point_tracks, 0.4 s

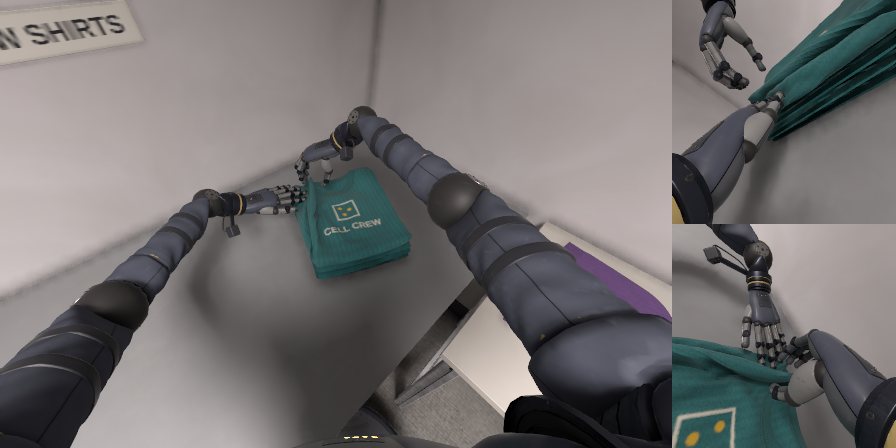R -65 -126 740, -12 64 76, -98 -22 3, 41, tips 15 19 124, 21 75 125, 4 75 125, -13 76 122, -28 78 109. L -174 -21 800, 29 42 86, -81 58 -1, 29, tips 56 -104 74, 27 -142 99, 5 -154 102, -17 -145 97, -40 -123 85. Base. Head -9 49. Camera 613, 0 -66 -75
0: (315.4, 143.8, 0.650)
1: (323.1, 182.1, 0.739)
2: (302.8, 177.7, 0.741)
3: (0.015, 0.019, 0.124)
4: (0.021, 0.075, 0.125)
5: (0.004, 0.075, 0.125)
6: (-0.013, 0.076, 0.122)
7: (-0.028, 0.078, 0.109)
10: (259.4, 197.1, 0.697)
11: (273.8, 220.9, 0.800)
12: (286.4, 211.8, 0.800)
13: (0.056, -0.104, 0.074)
14: (0.027, -0.142, 0.099)
15: (0.005, -0.154, 0.102)
16: (-0.017, -0.145, 0.097)
17: (-0.040, -0.123, 0.085)
base: (0.000, 0.000, 0.000)
head: (-0.152, 0.849)

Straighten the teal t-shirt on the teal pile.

0: (314.5, 150.9, 0.667)
1: (321.4, 187.1, 0.757)
2: (303.2, 183.0, 0.759)
3: (0.015, 0.024, 0.124)
4: (0.021, 0.072, 0.125)
6: (-0.013, 0.075, 0.122)
7: (-0.028, 0.077, 0.109)
10: (259.7, 197.9, 0.699)
11: (274.0, 221.4, 0.802)
12: (286.4, 212.5, 0.803)
14: (0.027, -0.142, 0.098)
15: (0.004, -0.153, 0.102)
16: (-0.017, -0.144, 0.097)
